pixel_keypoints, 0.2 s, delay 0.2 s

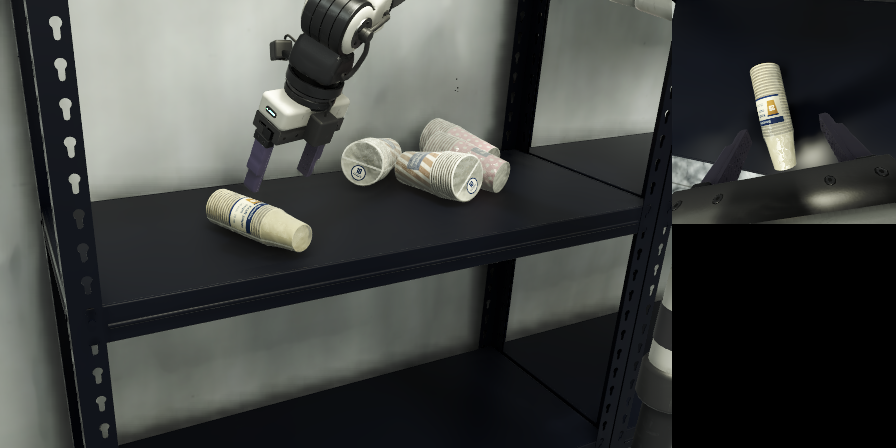R -72 -67 911, -33 73 60, 68 -26 69, 84. Camera 985, 2 -93 -37

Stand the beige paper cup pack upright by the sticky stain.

R455361519399484516457457516
